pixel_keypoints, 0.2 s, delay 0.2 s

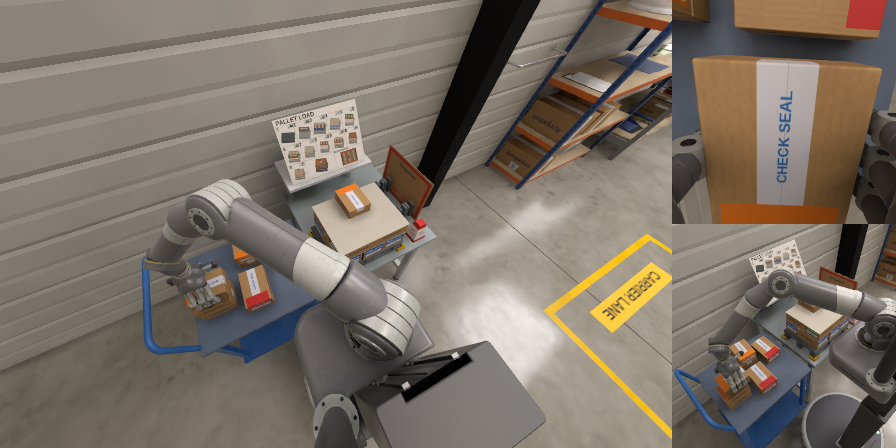R -528 261 915, 0 56 83, 43 75 -51, 109, tips 0 -68 177, 30 64 178, 0 64 179, -30 64 178. Base. Camera 1078, 0 -57 -82

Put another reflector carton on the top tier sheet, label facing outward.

R380550513395550510391588512t500522500i500485500m500485500r500485500 B500500500
